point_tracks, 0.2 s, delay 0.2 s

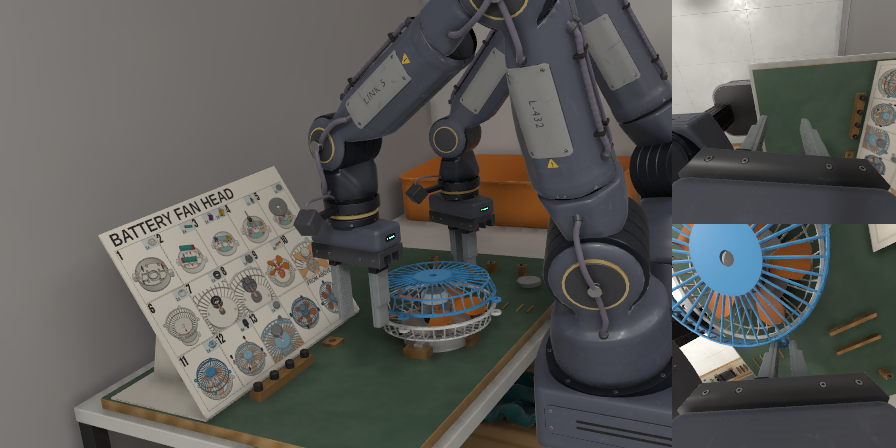R 218 69 1459, 11 96 27, -58 -16 80, 14. L 34 112 1091, 11 96 27, -74 -11 66, 47. Base. Camera 590, -11 -96 -27
0: (458.4, 195.4, 1.427)
1: (470.7, 265.8, 1.446)
2: (456.5, 261.8, 1.473)
10: (352.6, 220.7, 1.059)
11: (342.2, 306.9, 1.113)
12: (382.6, 316.1, 1.069)
base: (0.000, 0.000, 0.000)

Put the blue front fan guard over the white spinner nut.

0: (458.6, 198.0, 1.428)
1: (467.8, 267.5, 1.452)
2: (459.5, 265.1, 1.469)
10: (352.6, 220.7, 1.059)
11: (342.3, 306.9, 1.113)
12: (382.6, 316.1, 1.069)
